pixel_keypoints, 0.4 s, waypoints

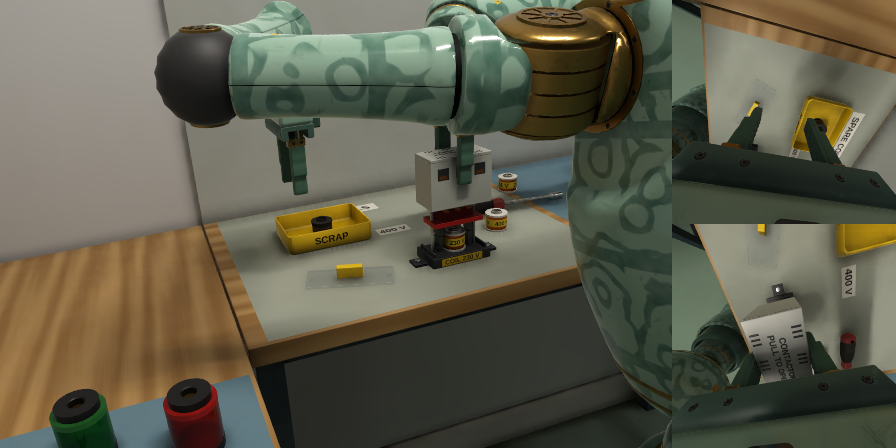R 178 -80 910, 7 93 36, -31 -32 90, 54. L -63 -67 907, 8 93 37, -32 -33 89, 60. Base. Camera 1220, -8 -92 -37

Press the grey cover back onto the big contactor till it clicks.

R615315506626441511607425501 L449314500 B500500500
